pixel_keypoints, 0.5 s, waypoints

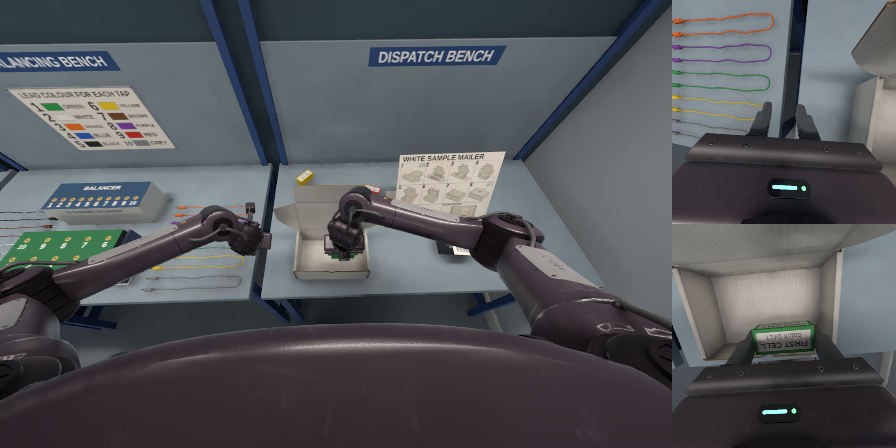R 22 90 727, -1 34 94, 100 -1 1, 75. L -269 55 741, -25 9 96, 96 10 25, 34. Base. Camera 791, 0 -53 -85

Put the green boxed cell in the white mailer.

R506541590493552577517551576 L414522500
